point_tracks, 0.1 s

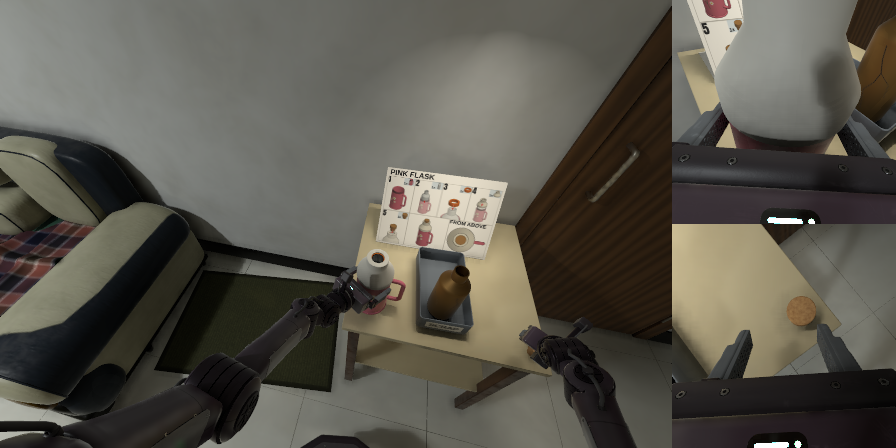R 550 329 768, 36 27 89, 70 56 -45, 68. L 115 173 875, 70 -26 66, 67 55 -50, 105. Base. Camera 905, 0 -67 -74
0: (551.5, 349.4, 0.661)
1: (521.0, 332.0, 0.788)
2: (554.0, 356.3, 0.748)
10: (345.6, 295.4, 0.797)
11: (387.3, 292.1, 0.844)
12: (357.6, 266.0, 0.907)
base: (0.000, 0.000, 0.000)

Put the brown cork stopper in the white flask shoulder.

0: (557.7, 351.2, 0.672)
1: (526.8, 335.6, 0.799)
2: (560.2, 359.5, 0.757)
10: (345.7, 295.2, 0.797)
11: (386.0, 290.8, 0.847)
12: (358.9, 267.0, 0.904)
